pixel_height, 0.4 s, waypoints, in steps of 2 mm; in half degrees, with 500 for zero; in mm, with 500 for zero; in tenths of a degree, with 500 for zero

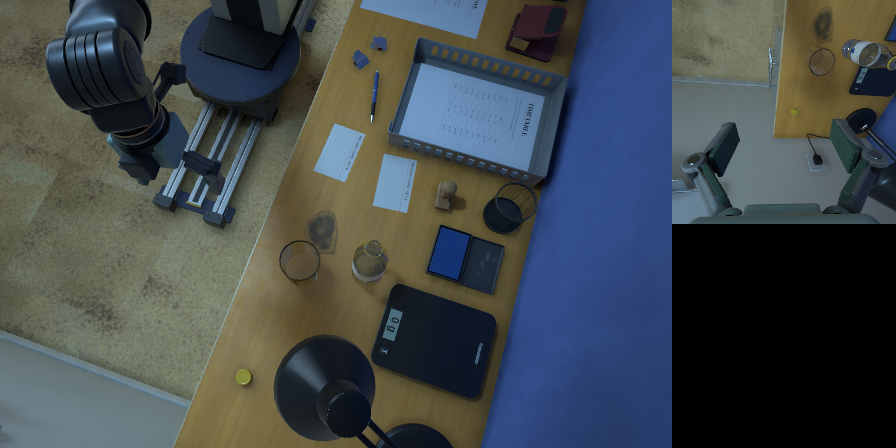R -213 650 262, 9 99 -13, 98 -11 -17, 96. Base. Camera 1783, 0 95 30, 100 0 0

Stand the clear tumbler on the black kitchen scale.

B510500512
